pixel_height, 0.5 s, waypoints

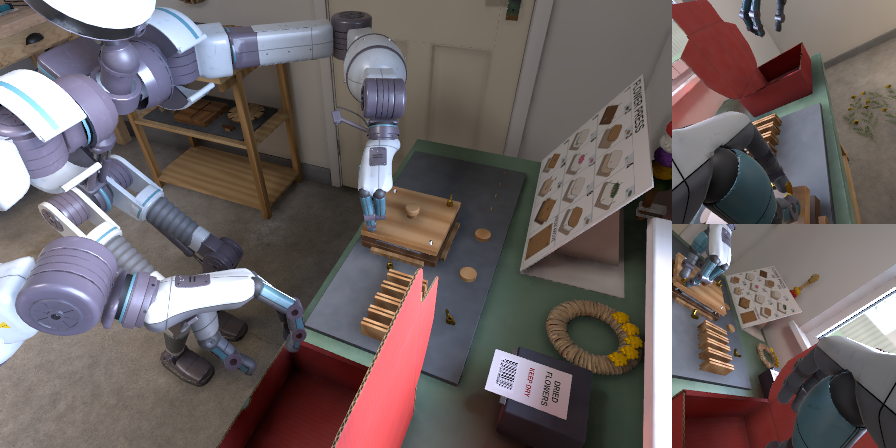R -132 532 345, 42 88 -22, 86 -31 42, 46, tips 22 25 153, 30 92 154, 6 91 154. L 32 658 735, -1 100 -8, 7 8 99, 0, tips 27 -46 151, 24 -76 154, 9 -56 78. Base. Camera 740, -5 67 74, 100 7 0

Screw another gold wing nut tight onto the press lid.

R265347208500500500501t500500500i500501500m500500500 L372218084500490500500t499496499i501505499m500500500 B500500500
